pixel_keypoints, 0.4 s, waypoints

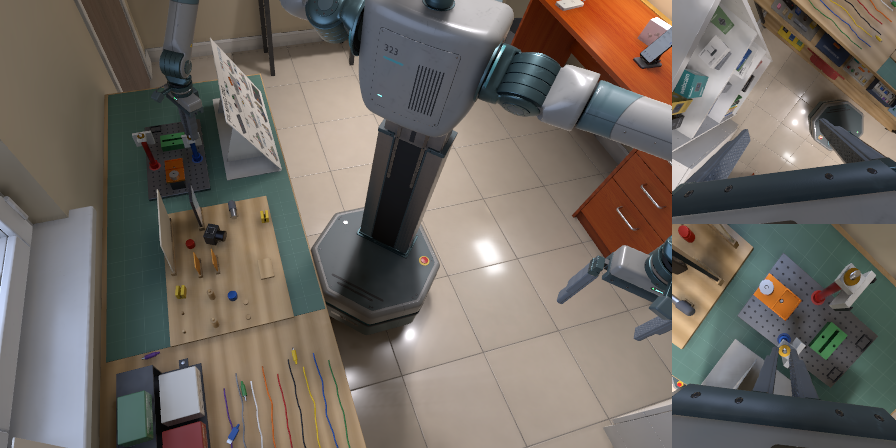R -476 -298 1395, -10 58 81, -72 -60 35, 20. L 484 163 770, -5 54 84, -87 -43 22, 128. Base. Camera 1928, 5 -54 -84

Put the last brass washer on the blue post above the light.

R348320501357367504353362498 L806591499723604500805662499 B500500500
